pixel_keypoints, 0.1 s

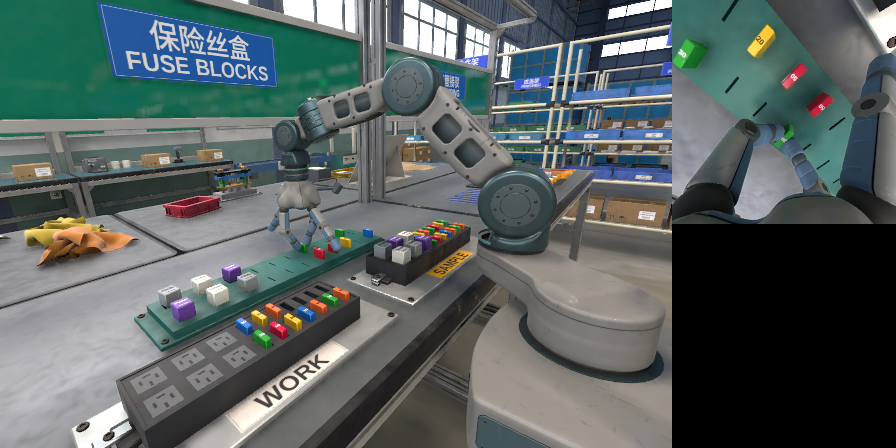R -87 46 818, 4 96 29, -68 24 -69, 7, tips 0 -13 158, 124 0 138, 0 13 158, -124 0 138. Base. Camera 326, -4 -96 -29

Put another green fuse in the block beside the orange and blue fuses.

R461449496468518493462520499t500503498i500500500m500494497r501500501 B500500500
